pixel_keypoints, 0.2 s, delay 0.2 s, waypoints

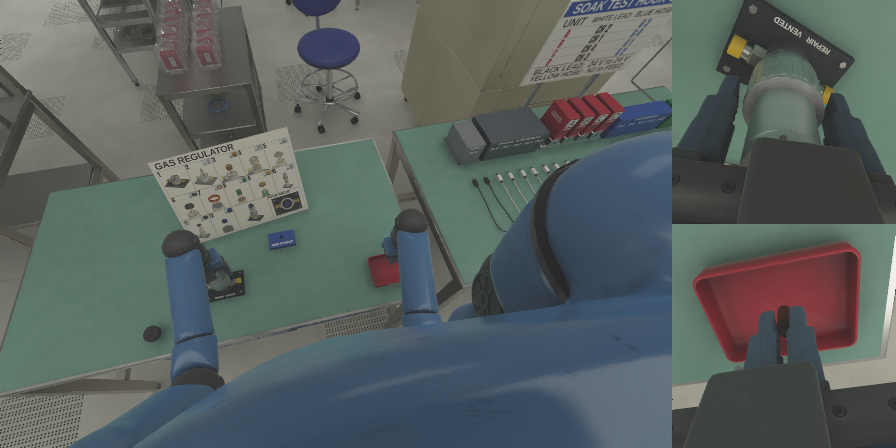R 183 108 908, 0 49 87, 98 -19 11, 11. L -356 159 863, 0 49 87, -84 47 -26, 68. Base. Camera 916, 0 -49 -87

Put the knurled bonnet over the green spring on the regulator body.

R565525500555551501560549499 L364556500373599489387558510 B500500500
